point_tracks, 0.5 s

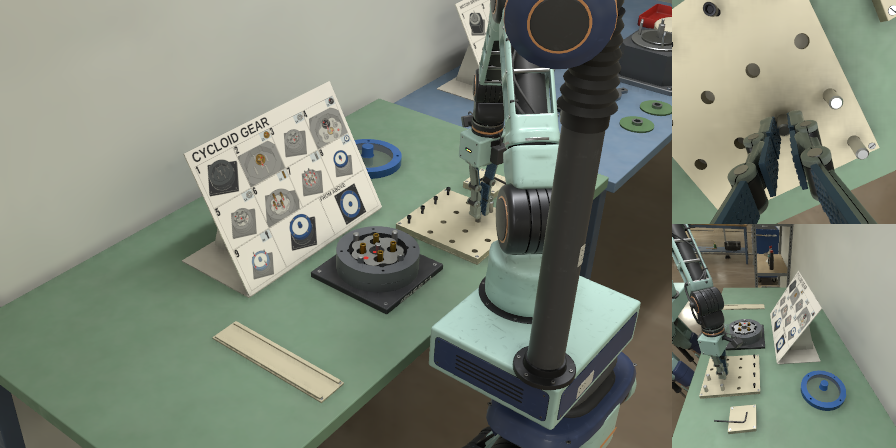R 305 -36 1933, 0 84 55, 81 -32 49, 11. Base. Camera 1064, 0 -84 -55
0: (483.5, 156.4, 1.867)
1: (473.2, 208.3, 1.925)
2: (483.9, 203.7, 1.941)
base: (0.000, 0.000, 0.000)

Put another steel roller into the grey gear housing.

0: (484.8, 143.2, 1.851)
1: (476.3, 195.1, 1.912)
2: (483.3, 192.2, 1.921)
